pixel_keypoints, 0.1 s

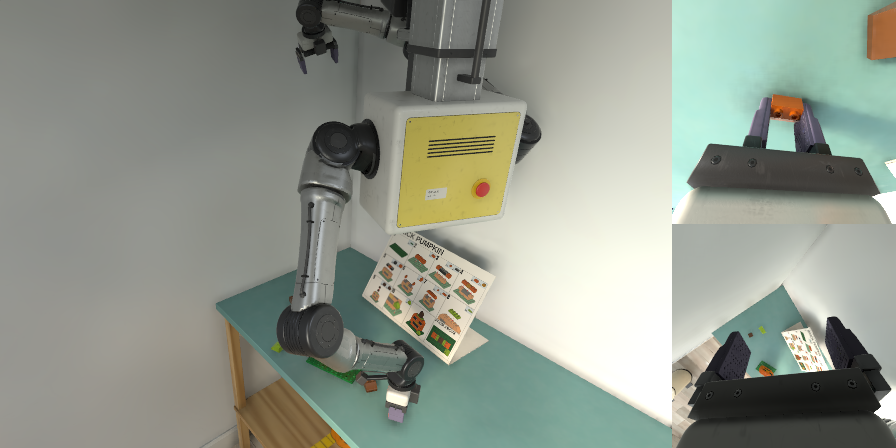R -53 -504 1336, 10 53 84, 92 -37 13, 94. L 161 485 1118, -2 90 44, 35 -41 84, 31. Base. Camera 947, 2 -90 -44

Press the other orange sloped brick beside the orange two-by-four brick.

R476205500 L561704497558752486556760509 B500500500
